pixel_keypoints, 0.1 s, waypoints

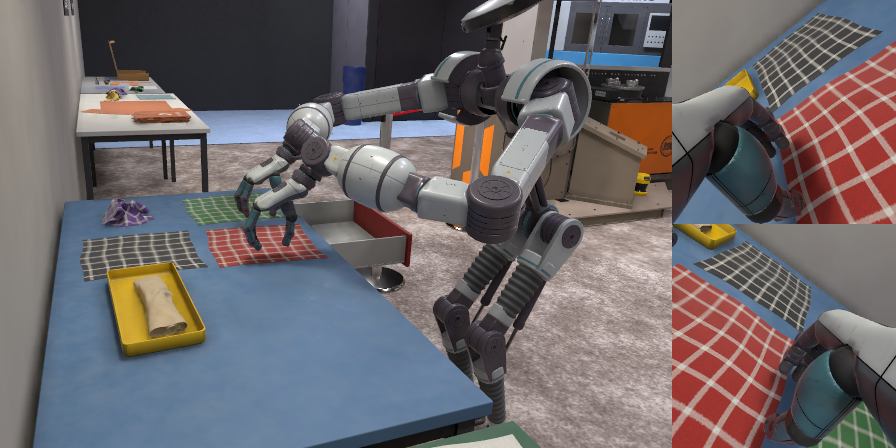R -225 -40 1702, -10 94 32, -93 2 -36, 56, tips 21 20 153, 30 96 155, 6 96 154. L -166 42 1480, -6 95 30, 94 -4 33, 56, tips 21 -20 153, 30 -96 155, 6 -96 154. Base. Camera 1433, 4 -94 -33

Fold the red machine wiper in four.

R421423492431481492408483495t500500500m500499500 L436456500450522501420524499t500500500i500500500m500501500 B500500500
